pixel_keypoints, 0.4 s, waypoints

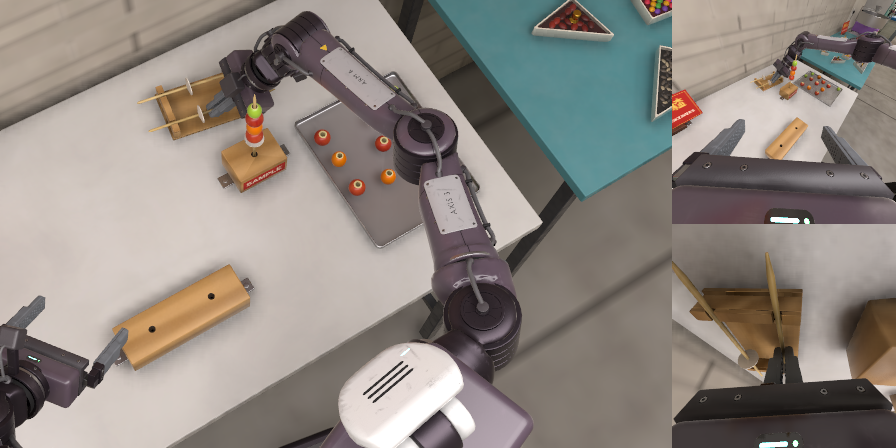R -219 -210 1746, -65 37 66, 38 92 -14, 4. L -335 129 1249, 29 -49 82, 93 34 -13, 110. Base. Camera 2405, 9 -37 -92

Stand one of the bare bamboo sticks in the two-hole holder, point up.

R419271490377312490381325490 L192731500288672500199620500 B500500500
